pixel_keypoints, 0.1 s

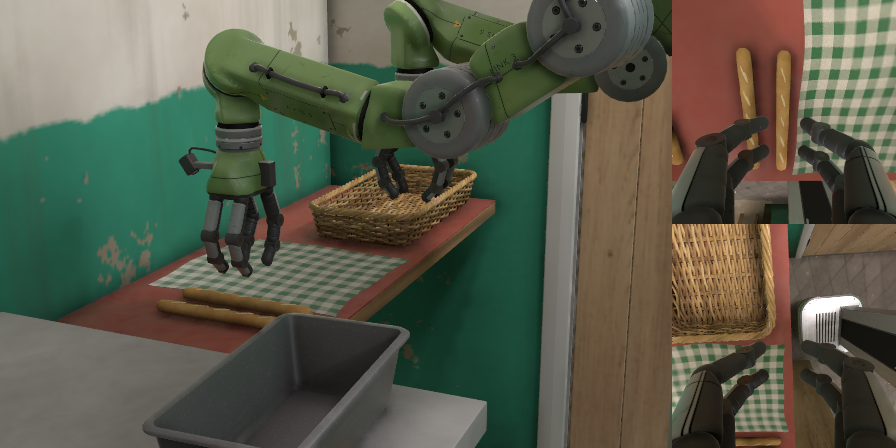R 120 -53 1452, 2 96 27, 89 11 -45, 37, tips 18 -27 147, 18 26 146, -18 26 146, -18 -27 147. L -120 46 1258, 2 96 27, 46 -25 85, 34, tips 18 25 147, 18 -25 147, -18 -25 147, -18 25 147. Base. Camera 452, -2 -96 -27

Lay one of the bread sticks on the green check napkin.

R578329498559443499597449498i500501500m500501500r500500500 L405418498422541500397560497t500500500i500499500m500499500r500501500
